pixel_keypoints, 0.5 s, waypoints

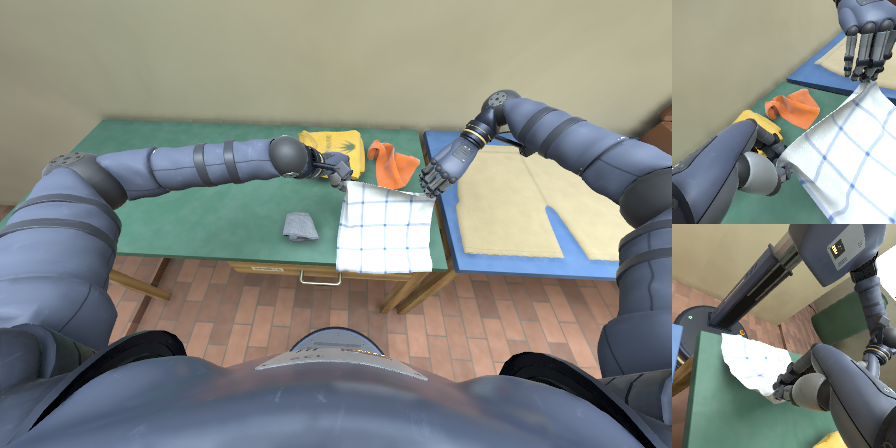R 256 -86 593, -26 49 83, -61 58 -54, 0, tips 13 45 125, 22 52 126, 3 50 126, -12 47 122, -28 49 109. L 21 -99 601, 25 53 81, -46 80 -38, 0, tips 14 -45 122, 21 -57 125, 4 -55 124, -13 -52 122, -28 -54 109. Base. Head 3 58. Camera 1396, 0 -53 -85

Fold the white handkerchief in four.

R623399564592443551590448552t504517494i499488495m501493497r500501500l500500500 L493390564505443551509436550t502494498i500506498m500500500r500499500l500500500 B500500500 E499500
